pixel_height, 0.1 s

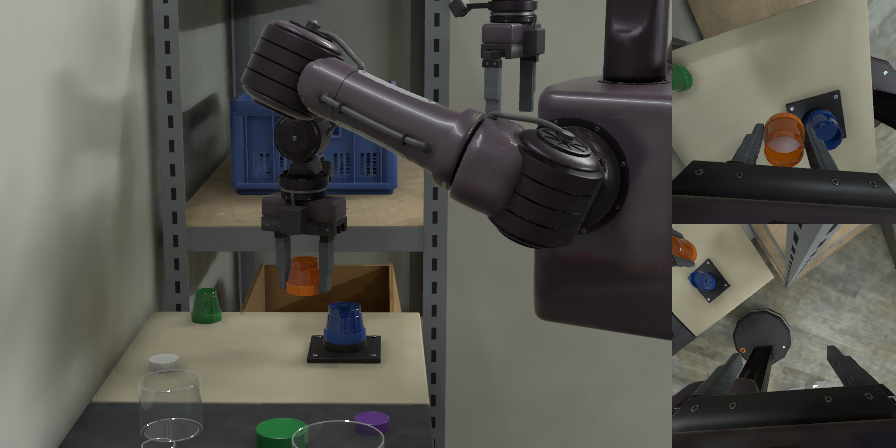R 251 180 1593, 0 100 0, 53 0 85, 110. L -48 411 1497, 0 100 0, 92 0 -40, 51. Base. Camera 504, 0 21 98, 100 1 0

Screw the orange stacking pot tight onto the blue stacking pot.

R510107323500500500500 L320280097500451500490 B500500500
